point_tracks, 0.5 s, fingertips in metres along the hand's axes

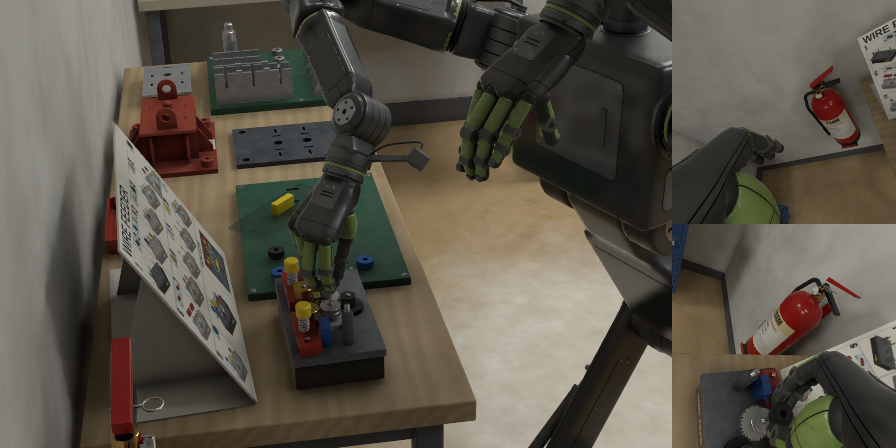R -6 74 1497, 2 87 49, -54 42 -73, 17, tips 15 31 124, 24 62 125, 6 64 125, -10 43 56, -22 42 51. L 188 -81 1166, 4 88 48, 85 -28 45, 96, tips 15 12 123, 21 -106 124, 4 -106 125, -13 -107 122, -28 -104 102. Base. Camera 1766, -4 -88 -47
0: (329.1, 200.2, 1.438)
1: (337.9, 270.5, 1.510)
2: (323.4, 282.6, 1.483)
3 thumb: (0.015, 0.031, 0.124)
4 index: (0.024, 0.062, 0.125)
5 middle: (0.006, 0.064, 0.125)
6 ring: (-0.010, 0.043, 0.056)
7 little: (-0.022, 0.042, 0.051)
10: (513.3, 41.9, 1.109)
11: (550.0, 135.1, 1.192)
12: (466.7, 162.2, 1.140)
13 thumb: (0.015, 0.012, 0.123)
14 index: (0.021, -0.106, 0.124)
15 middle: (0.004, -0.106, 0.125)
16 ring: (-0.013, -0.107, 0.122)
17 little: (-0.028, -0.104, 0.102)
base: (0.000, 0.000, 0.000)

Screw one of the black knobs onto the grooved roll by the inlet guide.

0: (328.7, 209.7, 1.443)
1: (334.6, 281.8, 1.510)
2: (326.2, 289.6, 1.493)
3 thumb: (0.016, 0.043, 0.120)
4 index: (0.023, 0.056, 0.124)
5 middle: (0.006, 0.058, 0.123)
7 little: (-0.021, 0.041, 0.051)
10: (513.4, 41.2, 1.109)
11: (550.0, 134.5, 1.192)
12: (466.8, 161.4, 1.140)
